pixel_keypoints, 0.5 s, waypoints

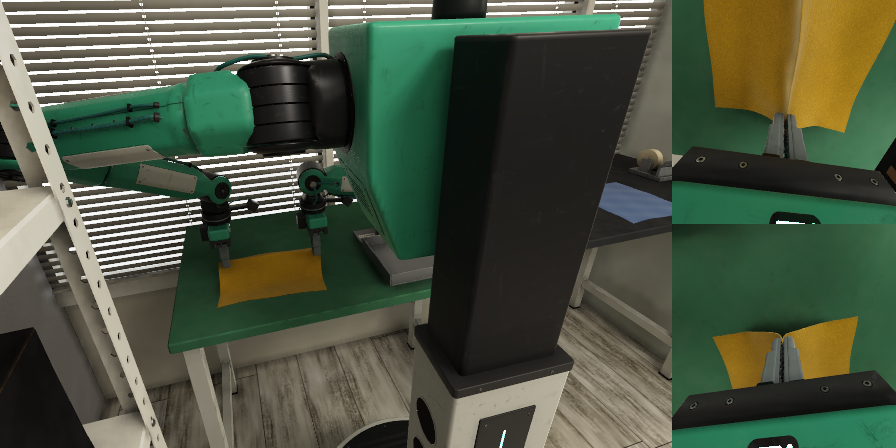R -55 71 1030, 3 89 45, 25 42 -87, 2. L -288 100 985, 3 89 45, 27 43 -86, 3. Base. Camera 580, -3 -89 -45

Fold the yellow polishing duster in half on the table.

R477469487478527484479531491 L381485487389551484389543491 B500500500
